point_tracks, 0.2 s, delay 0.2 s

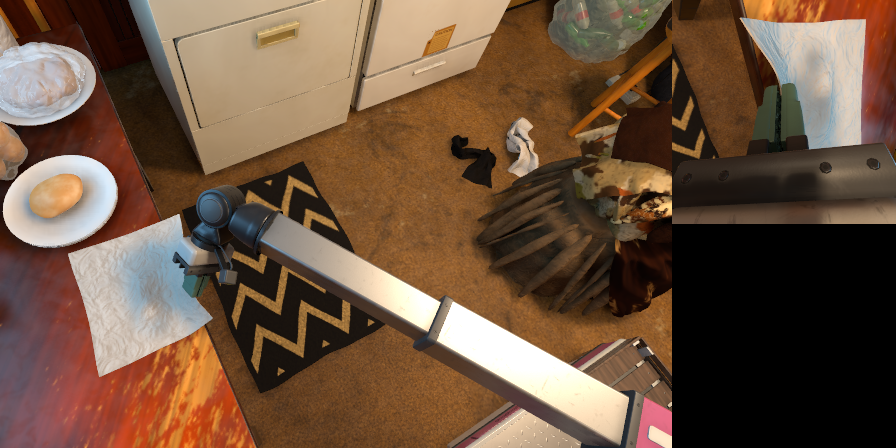R -284 125 832, -40 86 31, -60 1 -80, 2. Camera 1641, 10 -43 -90
0: (210.6, 234.4, 0.795)
1: (197.1, 285.2, 0.841)
2: (187.4, 286.6, 0.824)

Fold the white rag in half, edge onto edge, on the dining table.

0: (153.5, 242.5, 0.722)
1: (176.6, 287.3, 0.802)
2: (165.8, 291.5, 0.794)
